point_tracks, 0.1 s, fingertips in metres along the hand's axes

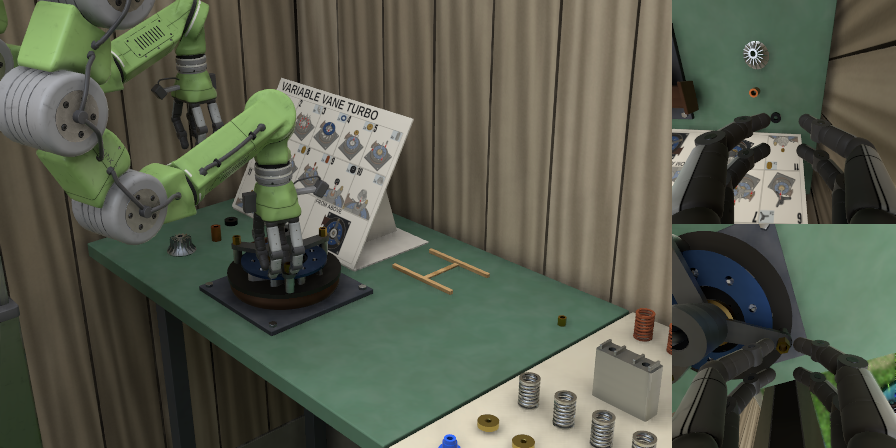R -94 67 1546, 3 92 39, 39 35 -85, 20, tips 18 -18 147, 18 18 147, -18 18 146, -18 -18 146. L -277 -163 1882, 3 92 40, -64 -29 71, 29, tips 19 23 147, 18 -22 147, -18 -23 146, -18 23 147. Base. Camera 773, -3 -92 -40
0: (274.0, 196.0, 1.498)
1: (274.2, 258.8, 1.563)
2: (282.2, 268.1, 1.529)
3 thumb: (0.018, -0.018, 0.147)
4 index: (0.018, 0.018, 0.147)
5 middle: (-0.018, 0.018, 0.146)
6 ring: (-0.018, -0.018, 0.146)
10: (192.3, 83.9, 1.834)
11: (191.4, 139.3, 1.899)
12: (204.4, 144.8, 1.864)
13 thumb: (0.019, 0.023, 0.147)
14 index: (0.018, -0.022, 0.147)
15 middle: (-0.018, -0.023, 0.146)
16 ring: (-0.018, 0.023, 0.147)
base: (0.000, 0.000, 0.000)

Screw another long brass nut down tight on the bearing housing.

0: (276.8, 197.2, 1.492)
1: (271.9, 261.8, 1.551)
2: (290.0, 267.8, 1.528)
5 middle: (-0.018, 0.018, 0.147)
10: (192.4, 83.9, 1.834)
11: (191.5, 139.3, 1.899)
12: (204.4, 144.7, 1.864)
14 index: (0.018, -0.023, 0.147)
16 ring: (-0.018, 0.023, 0.146)
